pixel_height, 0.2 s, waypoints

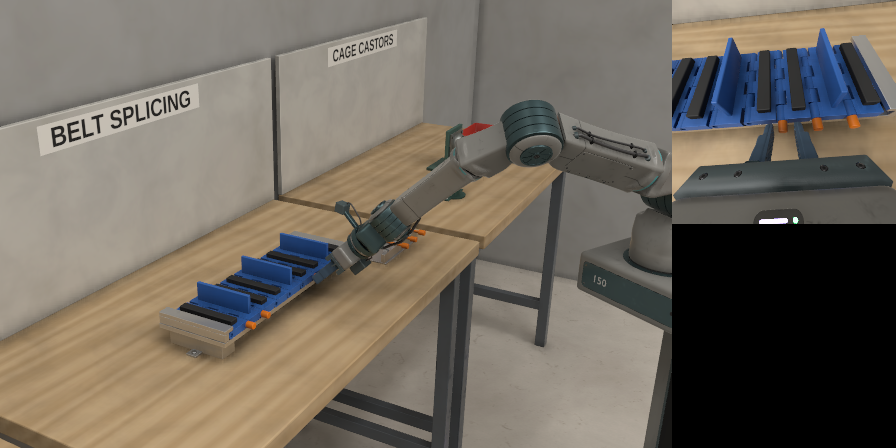R -25 740 1587, -62 70 35, 49 0 87, 28. Base. Camera 802, 0 36 93, 100 0 0

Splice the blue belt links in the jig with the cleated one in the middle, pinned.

R347256081500500501500 B500500500
